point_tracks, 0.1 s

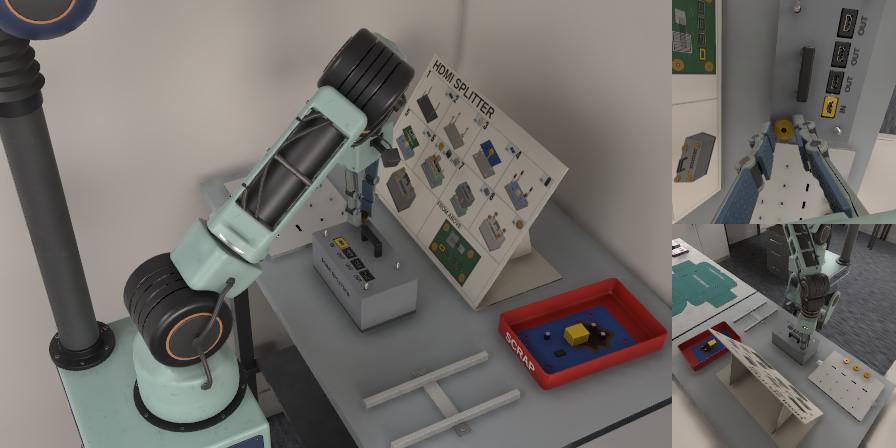R 46 -26 1590, 0 76 66, -66 49 -56, 24. Base. Camera 1970, 0 -77 -64
0: (361.4, 155.0, 1.511)
1: (368.3, 202.8, 1.603)
2: (352.3, 214.8, 1.578)
base: (0.000, 0.000, 0.000)

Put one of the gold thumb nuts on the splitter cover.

0: (361.6, 155.7, 1.511)
1: (362.4, 202.9, 1.604)
2: (357.7, 216.6, 1.575)
